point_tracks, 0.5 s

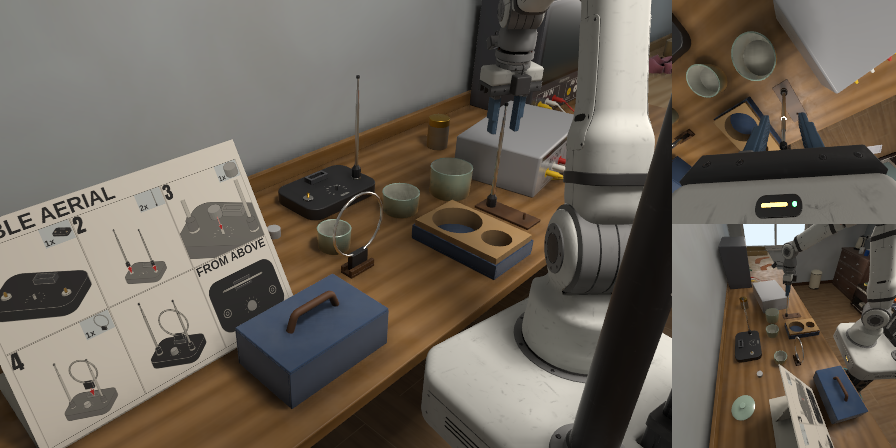R 335 -196 1214, 0 85 52, 95 -16 27, 41. Camera 652, 0 -85 -52
0: (511.7, 65.3, 1.152)
1: (489.1, 126.5, 1.206)
2: (515.7, 123.0, 1.222)

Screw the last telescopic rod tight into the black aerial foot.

0: (509.9, 76.3, 1.163)
1: (496.3, 135.1, 1.223)
2: (505.3, 133.9, 1.228)
